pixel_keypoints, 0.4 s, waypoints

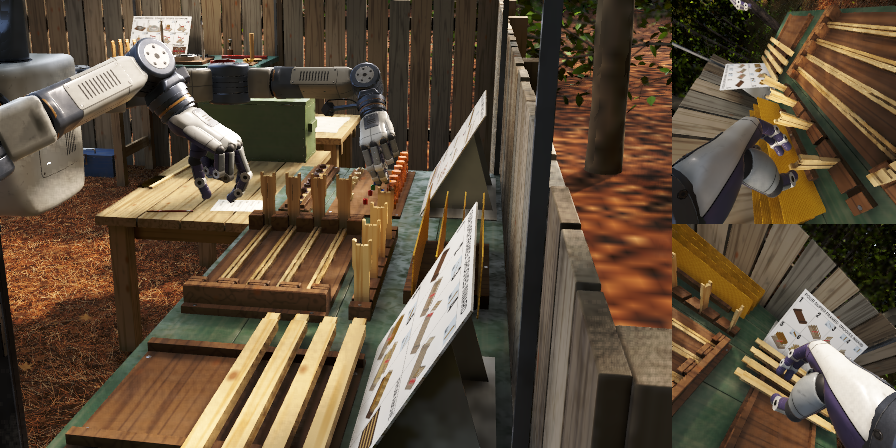R -185 -51 1304, 0 95 30, 98 5 -17, 28, tips 15 25 124, 24 68 126, 6 68 125, -10 40 66, -21 39 59. L 103 -105 1799, 34 91 22, 18 -29 94, 30, tips 15 -24 124, 23 -69 125, 7 -69 126, -10 -40 66, -21 -39 60. Base. Camera 603, 0 -95 -30

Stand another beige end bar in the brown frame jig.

R380339500t500500500i500500500m500501500r500500500l500500500 L529354499549425501546434497t500500500i500499501m500499500r500500500l500500500 B500500500
